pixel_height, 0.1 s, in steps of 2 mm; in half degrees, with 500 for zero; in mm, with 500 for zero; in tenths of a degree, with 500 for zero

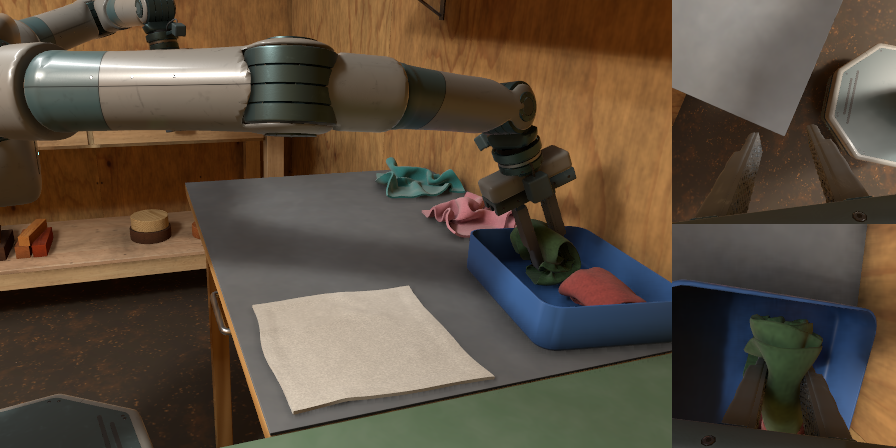R 351 360 837, 42 90 8, 89 -43 16, 30. L -345 263 1308, 20 97 -16, -64 0 -77, 50. Base. Camera 1203, 1 35 94, 100 -3 0

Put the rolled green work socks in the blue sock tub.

R552261416500500501499 L180124470500500500500 B500500500
